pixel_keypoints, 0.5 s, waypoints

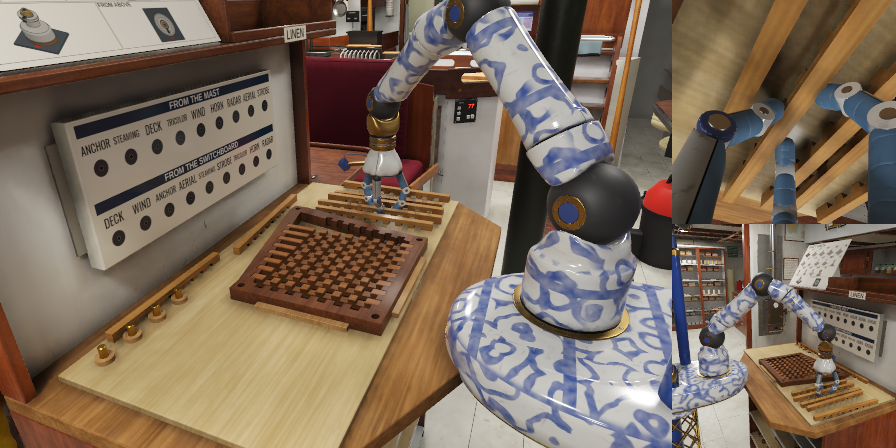R 110 -39 1130, 2 90 44, 39 -41 82, 35, tips 0 -8 147, 29 18 148, -29 18 147. Base. Camera 487, -2 -90 -43

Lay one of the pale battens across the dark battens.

R527386444528468450528457444t500510495i497492499m503493498 B500500500
